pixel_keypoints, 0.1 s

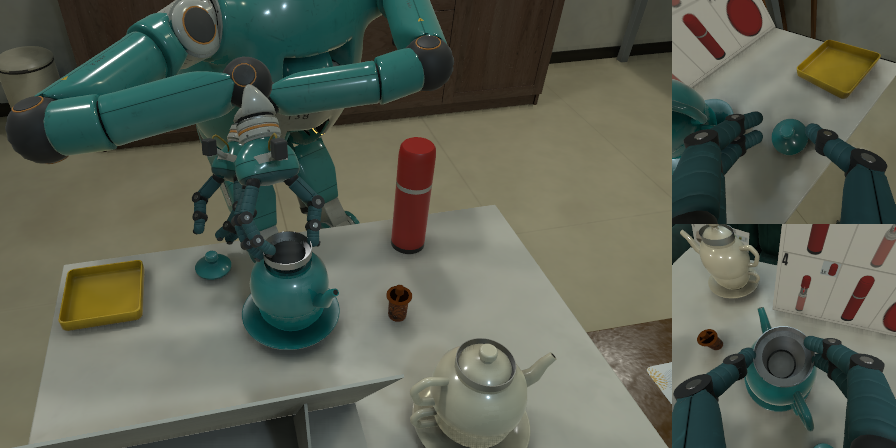R -69 26 810, 25 97 -7, -89 20 -42, 57, tips 0 -40 145, 12 29 146, -12 39 147. L -201 8 952, -31 94 -14, -80 -18 57, 46, tips 0 32 145, 12 -31 147, -12 -31 146. Base. Camera 1450, 0 -77 -64

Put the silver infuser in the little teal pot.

R430412508470527504430542512t500507499i500500500m500489499 L402405500363501501392512498t500500500i500500500m500500500 B500500500
